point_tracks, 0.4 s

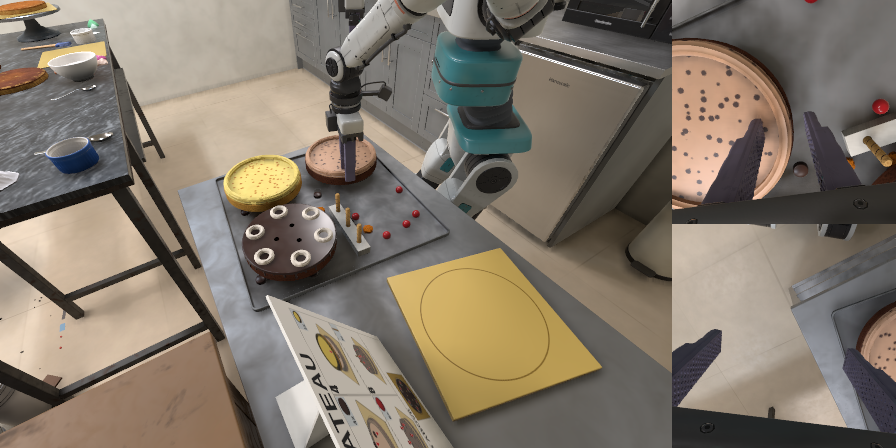R 57 -484 933, 5 70 71, -8 71 -70, 128. L 30 -137 807, 5 70 72, 19 70 -69, 42. Base. Camera 545, -5 -70 -71
0: (354.4, 10.6, 0.848)
1: (355.5, 50.2, 0.985)
2: (353.4, 67.9, 0.882)
10: (345.6, 126.1, 0.721)
11: (349.5, 176.5, 0.786)
12: (344.2, 162.3, 0.829)
base: (0.000, 0.000, 0.000)

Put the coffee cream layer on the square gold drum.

10: (345.6, 126.1, 0.721)
11: (347.6, 171.5, 0.800)
12: (345.9, 166.8, 0.814)
